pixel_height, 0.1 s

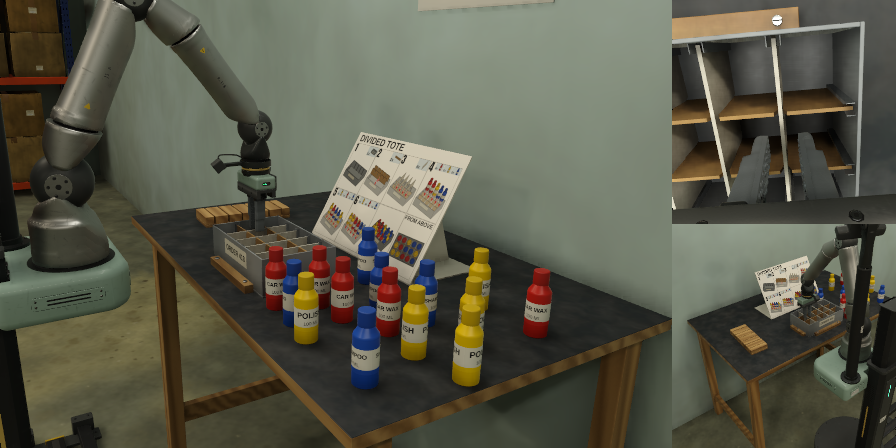R -178 395 1328, -1 100 0, -52 0 85, 22. Base. Camera 482, 0 28 96, 100 -1 0

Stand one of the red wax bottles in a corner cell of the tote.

R255208123
